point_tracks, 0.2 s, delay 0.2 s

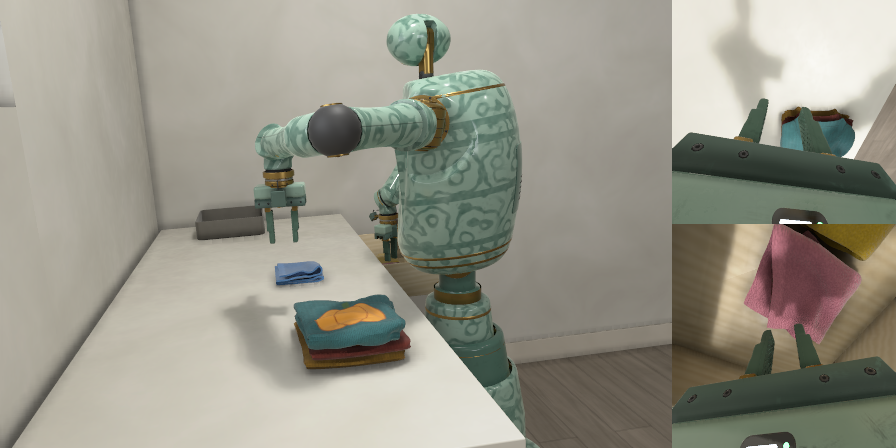R 192 113 2004, 8 97 22, 66 -21 72, 28. L -118 30 1300, 6 97 21, 100 -6 -2, 41. Base. Camera 1282, -6 -97 -22
0: (387.9, 221.8, 1.979)
1: (385.8, 257.1, 1.987)
2: (394.0, 253.6, 2.022)
10: (278.5, 183.6, 1.274)
11: (296.4, 235.4, 1.299)
12: (269.5, 236.9, 1.301)
base: (0.000, 0.000, 0.000)

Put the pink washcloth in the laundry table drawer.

0: (389.6, 219.8, 1.977)
1: (385.4, 255.1, 1.989)
2: (397.9, 251.8, 2.016)
10: (278.5, 183.7, 1.274)
11: (296.4, 235.4, 1.299)
12: (269.5, 237.0, 1.301)
